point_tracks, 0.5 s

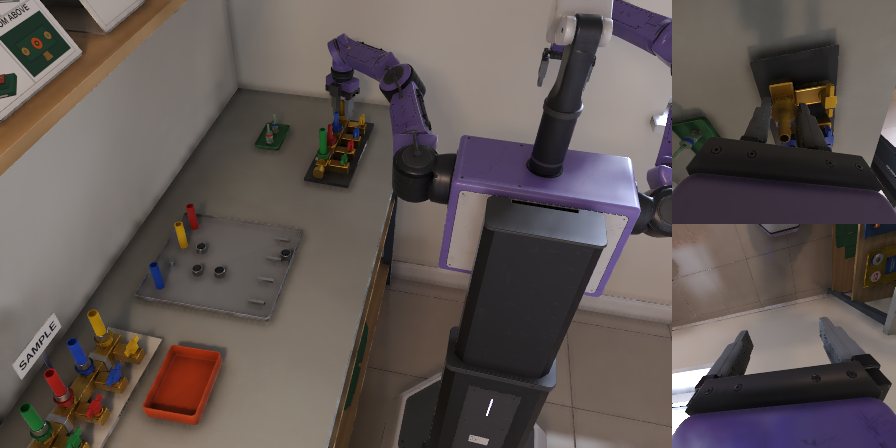R 587 -367 1501, 1 73 68, -97 -17 19, 94. L 21 -348 1802, 1 73 68, 80 40 -44, 35. Base. Camera 1046, -1 -73 -68
0: (573.1, 38.0, 1.419)
1: (583.3, 84.6, 1.490)
2: (537.7, 79.1, 1.512)
10: (341.5, 76.9, 1.721)
11: (348.9, 114.5, 1.790)
12: (334.5, 109.0, 1.815)
base: (0.000, 0.000, 0.000)

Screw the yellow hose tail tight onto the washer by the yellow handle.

0: (573.0, 38.0, 1.419)
1: (583.3, 84.6, 1.490)
2: (537.7, 79.1, 1.512)
10: (341.6, 76.9, 1.721)
11: (343.8, 113.1, 1.797)
12: (339.4, 110.5, 1.808)
